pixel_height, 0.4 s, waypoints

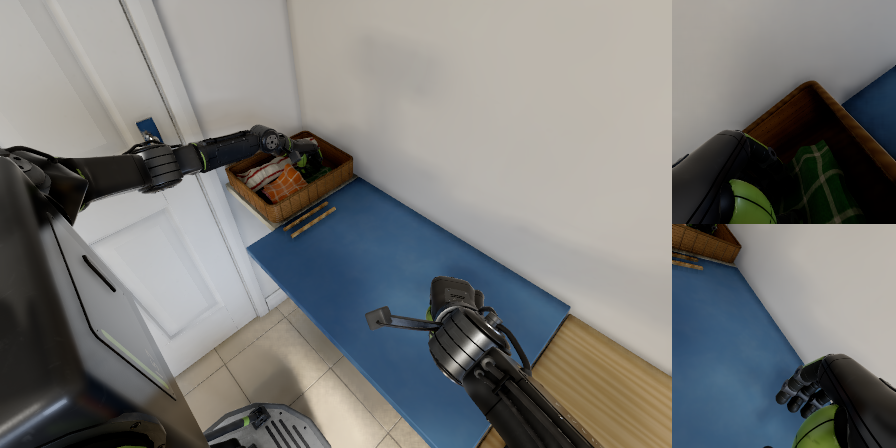R 149 532 281, 4 99 13, 27 -14 95, 42, tips 15 19 125, 21 76 126, 4 76 125, -12 76 121, -28 77 109. L -103 641 863, 13 98 13, -71 19 -68, 18, tips 15 -30 124, 21 -63 125, 4 -64 125, -13 -64 122, -28 -66 109. Base. Camera 669, -3 72 69, 100 4 0

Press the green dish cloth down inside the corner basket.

R435317137500500500499t500500500i500500500m500500500r500499500l500500500 L312171022500500500501t500500500i500500500m500500500r500500500l500500500 B500500500
